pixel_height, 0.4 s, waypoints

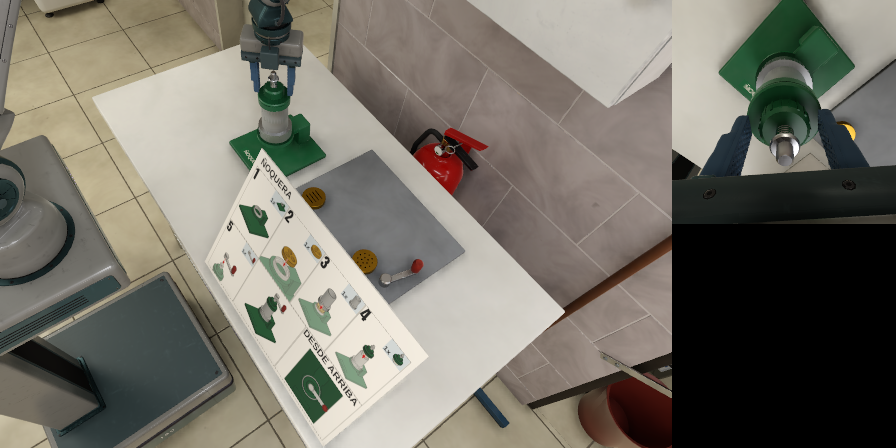R -68 635 704, 0 100 -1, 100 0 -6, 57. Base. Camera 841, 8 85 52, 100 -9 0

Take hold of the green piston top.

R273086206501401502500
